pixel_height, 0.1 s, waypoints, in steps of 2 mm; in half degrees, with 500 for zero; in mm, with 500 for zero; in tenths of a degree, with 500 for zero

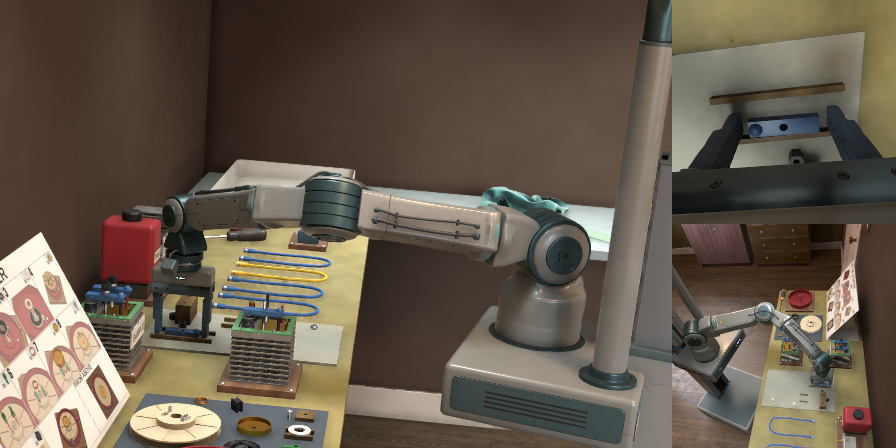R -237 693 1897, 1 100 0, -100 1 9, 78. Base. Camera 1533, 2 24 97, 100 -8 0

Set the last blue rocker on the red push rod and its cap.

R181328420500500500476 B501500500
